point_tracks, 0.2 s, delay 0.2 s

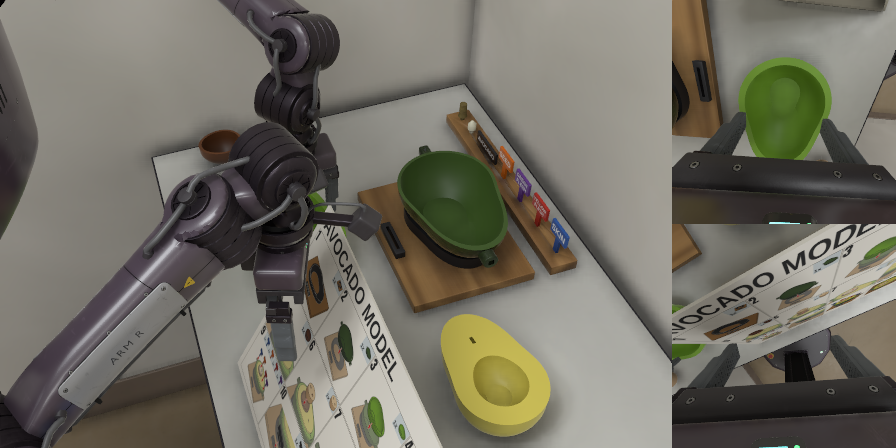R -49 93 910, 4 70 71, -5 71 -70, 110. L -55 -19 1179, 3 65 76, -95 25 -18, 90. Base. Camera 955, -5 -70 -71
0: (281.0, 231.4, 0.824)
1: (296.0, 262.3, 0.955)
2: (285.2, 353.8, 0.864)
10: (291.2, 150.5, 1.088)
11: (260.2, 219.4, 1.169)
12: (332.7, 200.6, 1.189)
base: (0.000, 0.000, 0.000)

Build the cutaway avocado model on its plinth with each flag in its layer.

0: (280.9, 231.5, 0.824)
1: (296.0, 262.3, 0.955)
2: (285.2, 353.9, 0.865)
10: (294.0, 176.8, 1.124)
11: (265.1, 241.6, 1.205)
12: (333.0, 224.1, 1.224)
